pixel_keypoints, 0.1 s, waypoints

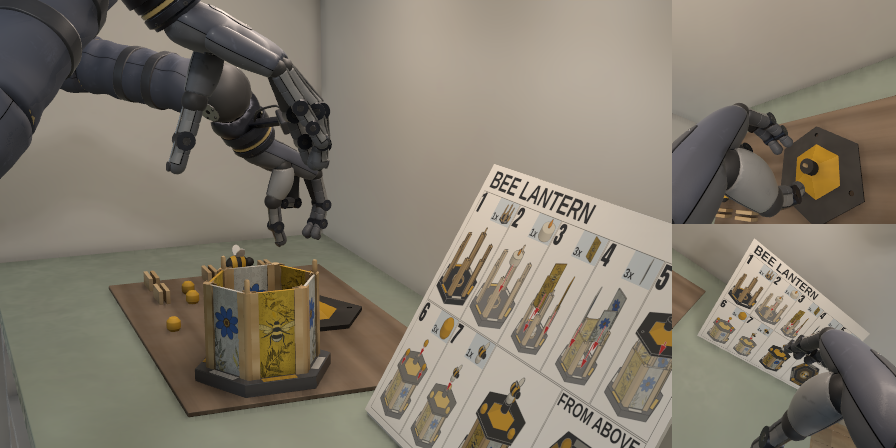R -78 -58 966, 1 98 22, 97 -7 25, 96, tips 15 -12 123, 21 106 124, 4 106 125, -13 107 122, -28 104 102. L -53 11 1495, 2 97 23, -71 18 -68, 40, tips 15 -19 124, 23 -75 125, 6 -74 125, -10 -40 66, -22 -39 60. Camera 470, -1 -98 -22

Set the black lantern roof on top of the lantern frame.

R405188500342403500474393500 L462422520450558520480546518t500500500i500500500m500500500r500500500l501500500
